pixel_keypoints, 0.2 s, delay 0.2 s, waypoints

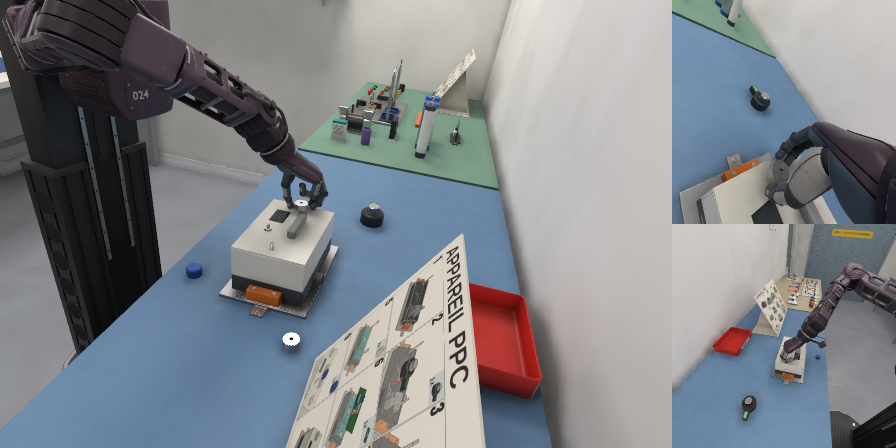R -68 -41 817, -11 85 51, 96 -4 28, 29, tips 12 18 104, 20 60 106, 5 61 106, -8 34 51, -18 33 47. Base. Camera 1358, 11 -86 -50

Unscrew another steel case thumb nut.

R467384486452469495474473480t500501500i500500500m500499500r500501504l501500502 B500500500
